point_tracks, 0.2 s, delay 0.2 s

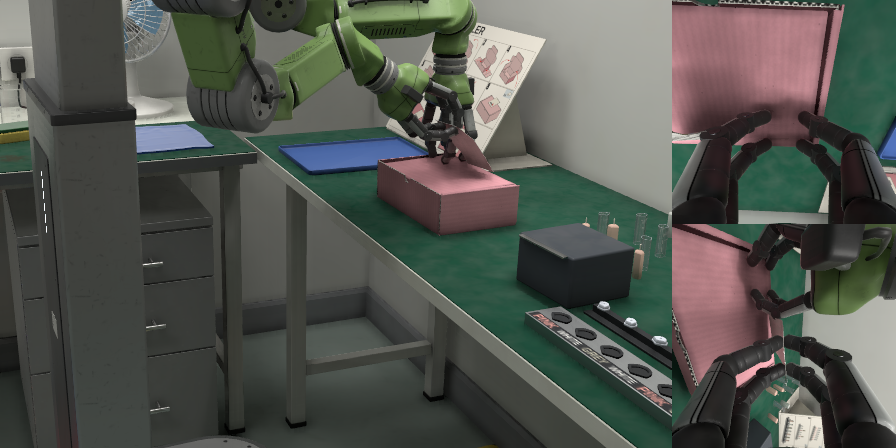R 191 -169 1635, 73 44 52, 53 -85 -3, 0, tips 18 -7 144, 18 6 145, -18 8 145, -18 -5 144. L 206 -131 1760, 2 94 33, -41 -30 86, 29, tips 19 23 147, 18 -22 146, -18 -22 146, -18 23 146. Base. Camera 1281, 2 -95 -32
0: (398.0, 88.0, 1.573)
1: (444.0, 129.2, 1.635)
2: (450.2, 119.3, 1.634)
3: (0.018, -0.007, 0.144)
4: (0.018, 0.006, 0.145)
5: (-0.018, 0.008, 0.145)
6: (-0.018, -0.005, 0.144)
10: (448.4, 87.0, 1.720)
11: (440.1, 148.5, 1.781)
12: (453.7, 154.7, 1.739)
13: (0.019, 0.023, 0.147)
14: (0.018, -0.022, 0.146)
15: (-0.018, -0.022, 0.146)
16: (-0.018, 0.023, 0.146)
base: (0.000, 0.000, 0.000)

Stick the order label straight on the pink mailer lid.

0: (399.5, 86.0, 1.572)
1: (445.4, 127.3, 1.634)
2: (451.7, 117.4, 1.633)
3: (0.018, -0.003, 0.142)
4: (0.018, 0.003, 0.144)
5: (-0.019, 0.001, 0.143)
6: (-0.019, 0.003, 0.140)
10: (447.8, 90.6, 1.722)
11: (438.8, 151.8, 1.784)
12: (452.8, 158.4, 1.741)
13: (0.019, 0.022, 0.147)
14: (0.018, -0.023, 0.147)
15: (-0.018, -0.024, 0.147)
16: (-0.018, 0.023, 0.147)
